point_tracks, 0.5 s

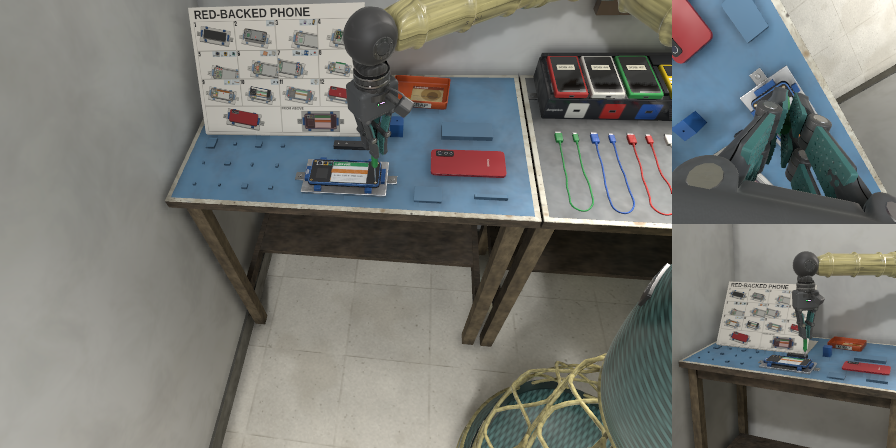R 77 -163 880, 10 59 80, -85 47 -24, 6. Base. Camera 1585, -9 -59 -81
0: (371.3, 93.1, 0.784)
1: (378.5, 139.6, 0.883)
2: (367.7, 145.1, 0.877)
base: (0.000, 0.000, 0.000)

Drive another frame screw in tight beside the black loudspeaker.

0: (371.2, 89.9, 0.777)
1: (372.8, 136.2, 0.880)
2: (373.3, 143.1, 0.868)
